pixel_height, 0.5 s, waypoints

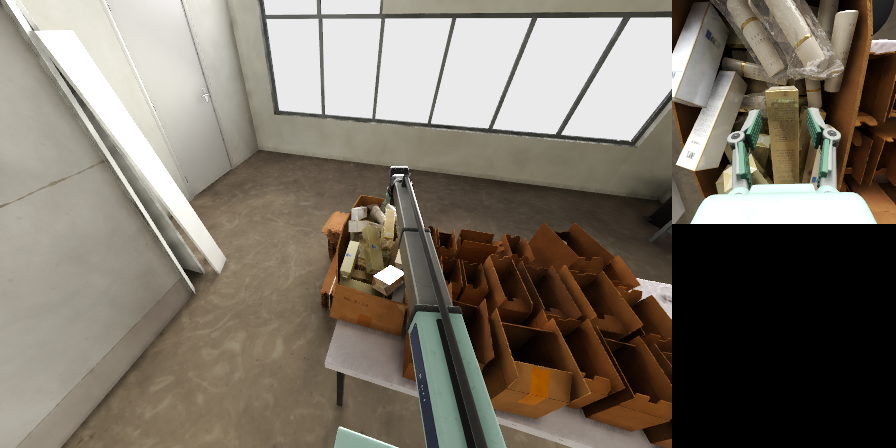R 268 698 936, 5 97 24, 97 0 -23, 58. Base. Camera 974, 0 64 77, 100 0 0

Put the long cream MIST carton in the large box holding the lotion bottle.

R397231299505513498500 B500500500
